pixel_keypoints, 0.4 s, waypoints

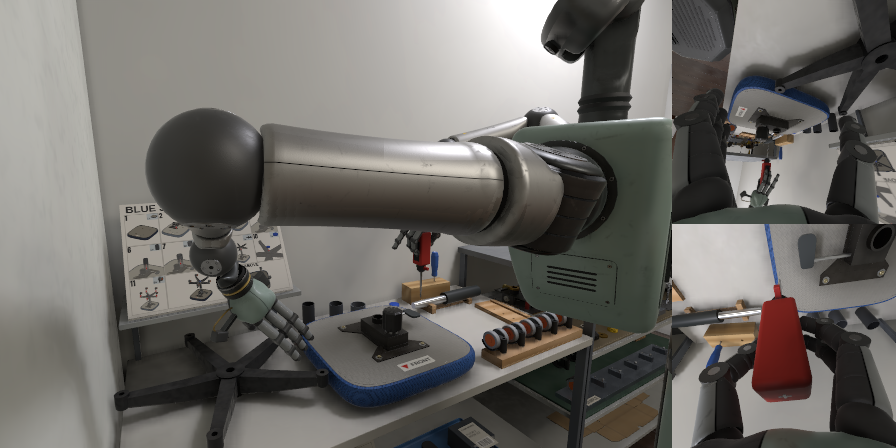R 269 73 1163, -14 90 42, -91 6 -42, 35, tips 0 -28 144, 23 24 146, 0 26 146, -23 79 145. L -126 225 740, 34 75 57, -80 -9 59, 126, tips 0 76 145, 23 -74 147, 0 -74 147, -23 -74 147. Base. Camera 568, -2 -99 -17

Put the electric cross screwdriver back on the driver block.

R588476613586520606576522614t500530488i500478492m500474490r500501500 L410606500 B500500500
